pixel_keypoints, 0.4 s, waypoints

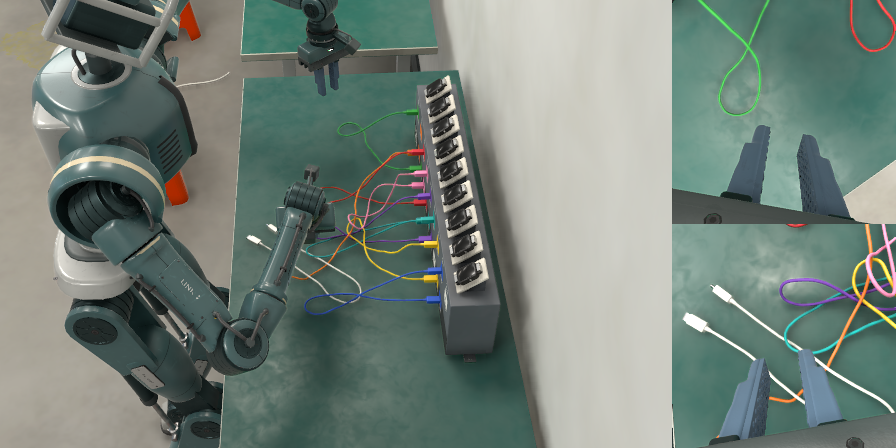R -61 18 1828, -2 28 96, 100 -8 5, 24. L -18 -308 2030, 8 74 67, -80 45 -40, 24. Base. Camera 1427, -2 -69 -72

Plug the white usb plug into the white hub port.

R451474525432510518451498525 L486225500 B500500500
